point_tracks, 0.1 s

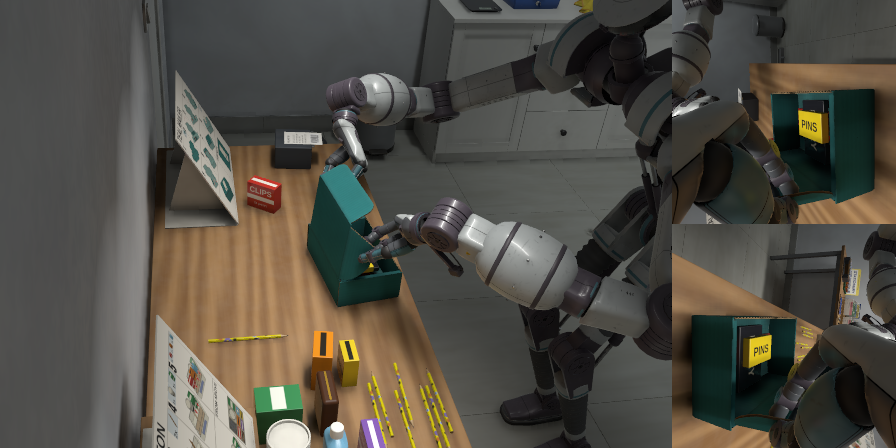R -20 -91 1883, -62 78 -10, 72 52 -46, 0, tips 22 45 152, 30 63 153, 6 66 154. L 69 66 1663, -82 44 37, -17 44 -88, 0, tips 22 -45 152, 30 -62 153, 6 -68 154. Base. Camera 1147, 7 -83 -56
0: (356.7, 150.0, 1.895)
1: (324.3, 184.9, 1.887)
2: (330.0, 188.8, 1.878)
3: (0.022, 0.045, 0.152)
4: (0.030, 0.063, 0.153)
5: (0.006, 0.066, 0.154)
10: (412.6, 228.9, 1.619)
11: (365.6, 254.9, 1.654)
12: (366.8, 250.6, 1.672)
13: (0.022, -0.045, 0.152)
14: (0.030, -0.062, 0.153)
15: (0.006, -0.068, 0.154)
base: (0.000, 0.000, 0.000)

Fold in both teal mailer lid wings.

0: (363.7, 154.8, 1.889)
1: (328.9, 187.6, 1.885)
2: (333.9, 191.6, 1.874)
3: (0.023, 0.058, 0.148)
4: (0.029, 0.056, 0.150)
5: (0.006, 0.061, 0.151)
10: (415.2, 226.2, 1.639)
11: (368.3, 253.1, 1.666)
12: (368.4, 248.4, 1.683)
13: (0.023, -0.059, 0.147)
14: (0.029, -0.054, 0.150)
15: (0.006, -0.065, 0.152)
